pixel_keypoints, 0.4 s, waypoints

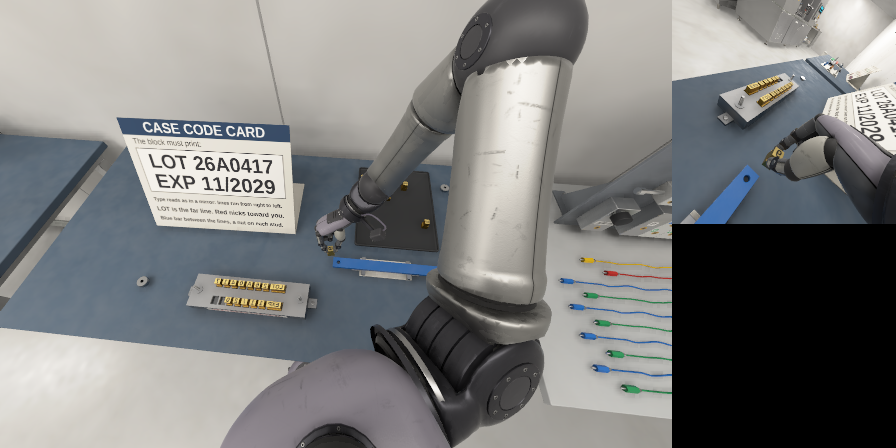R -14 61 600, 1 71 70, -100 2 -1, 3, tips 12 28 105, 13 49 106, 6 37 55, -9 35 49. Base. Head -25 59. Camera 640, 0 -51 -86

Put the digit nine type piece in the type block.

R442510443447563451442558458t500509498i501491497m500500500r500500500 B500500500
